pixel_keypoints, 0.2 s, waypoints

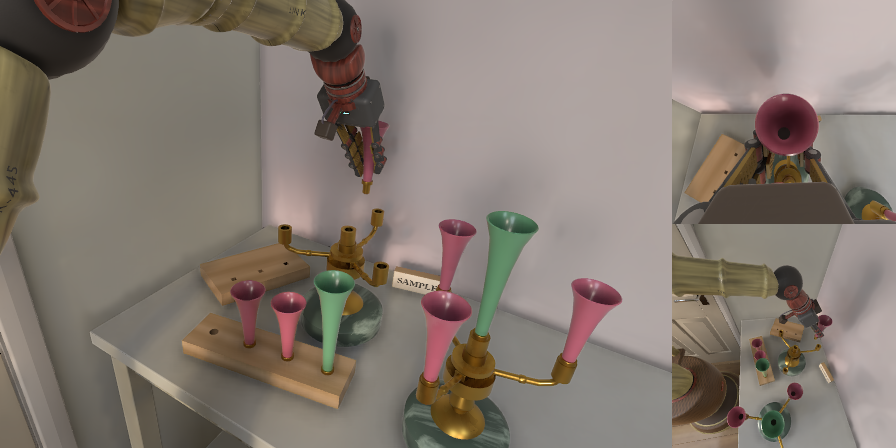R 63 -113 828, 26 54 80, 87 22 -43, 24. Base. Camera 579, 7 -88 -47

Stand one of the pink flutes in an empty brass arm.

R532365530536428525554433529 B499500500
